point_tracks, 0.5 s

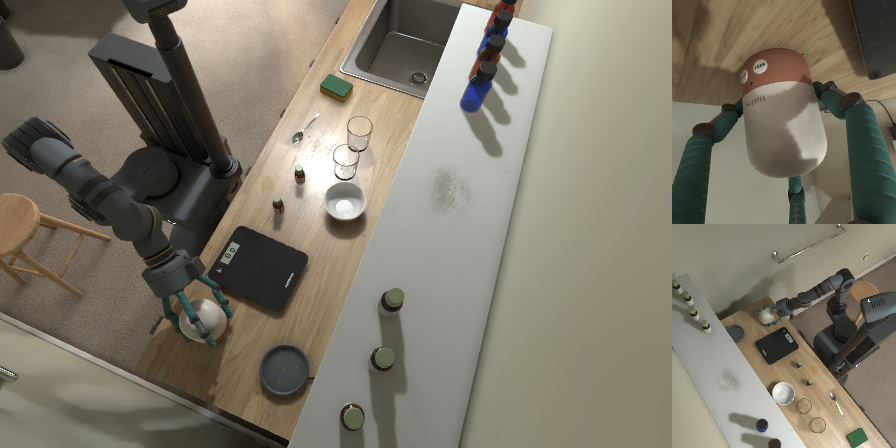R -292 251 870, 39 86 33, 54 -51 67, 104. Camera 959, 3 -41 -91
0: (181.9, 289.8, 0.829)
1: (187.9, 350.6, 0.828)
2: (228.8, 313.1, 0.911)

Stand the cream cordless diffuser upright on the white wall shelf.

0: (177.4, 286.5, 0.805)
1: (185.3, 347.7, 0.807)
2: (224.6, 312.0, 0.884)
